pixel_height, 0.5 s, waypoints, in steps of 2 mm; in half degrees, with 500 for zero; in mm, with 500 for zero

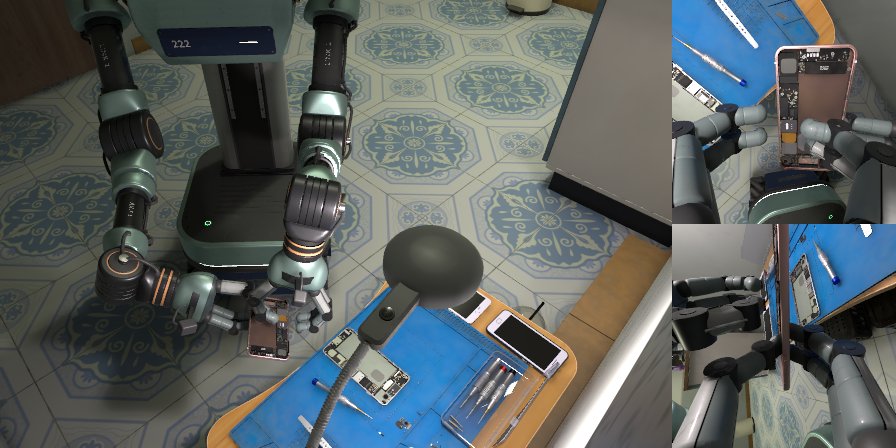R -136 706 476, 91 41 -3, -40 88 -26, 0, tips 0 -5 143, 12 7 146, -12 7 145. L -93 696 445, -23 94 -26, -97 -22 3, 28, tips 0 23 129, 12 -22 131, -12 -22 131. Camera 1211, -1 72 70, 100 2 0

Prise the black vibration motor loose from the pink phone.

R262312252t500520488i500480489m500483491 L277330265486563487499t500500500i500500500m500499500
